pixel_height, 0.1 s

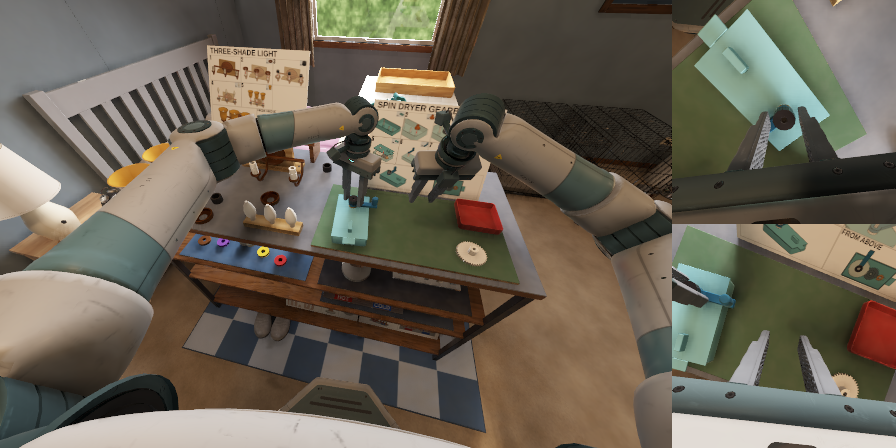R 236 417 469, 0 94 34, 100 0 0, 42. L 55 487 538, 0 100 0, -78 0 63, 42. Base. Camera 562, 0 75 66, 100 0 0

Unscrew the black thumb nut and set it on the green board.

R421196144500500500500 L353198075500529500500 B500500500
